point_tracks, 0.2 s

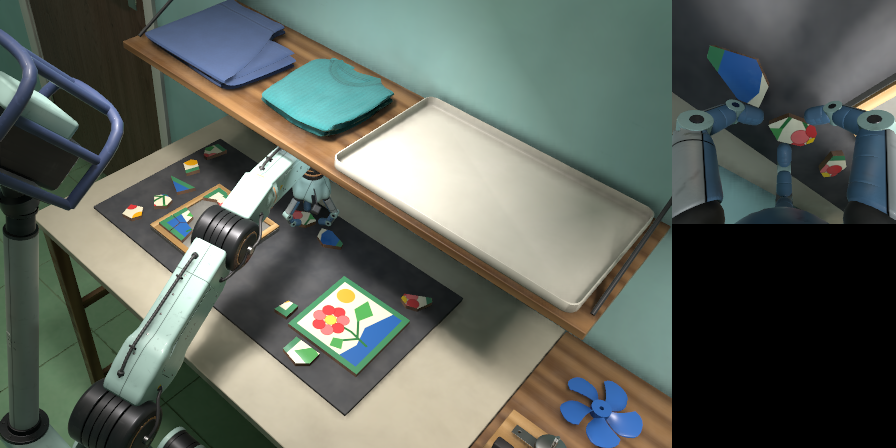R -67 -12 1658, -8 72 69, -93 -31 21, 49, tips 0 -33 133, 28 16 133, -28 17 133. Base. Camera 1178, 7 -72 -69
0: (310.4, 181.1, 1.575)
1: (320.7, 222.5, 1.650)
2: (294.9, 213.9, 1.665)
3: (0.000, -0.033, 0.133)
4: (0.028, 0.016, 0.133)
5: (-0.028, 0.017, 0.133)
base: (0.000, 0.000, 0.000)

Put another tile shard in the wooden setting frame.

0: (310.1, 181.0, 1.575)
1: (320.6, 222.4, 1.651)
2: (294.6, 213.7, 1.666)
4: (0.028, 0.017, 0.133)
base: (0.000, 0.009, 0.000)
